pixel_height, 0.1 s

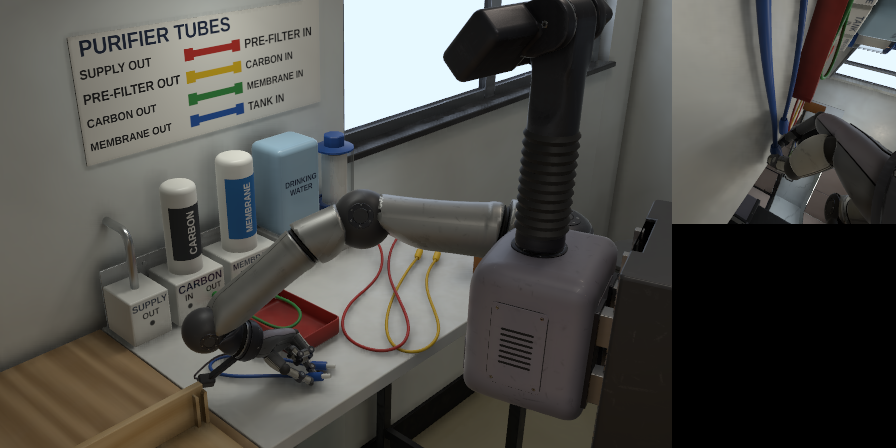R -49 748 1027, 74 62 -28, 35 -1 93, 2, tips 12 29 104, 15 49 105, 5 37 54, -9 35 48. Base. Camera 767, 0 42 91, 100 1 0

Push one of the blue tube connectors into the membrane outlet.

R325362048501500501498t503523490i502478489m500500500r500500500 B500500500
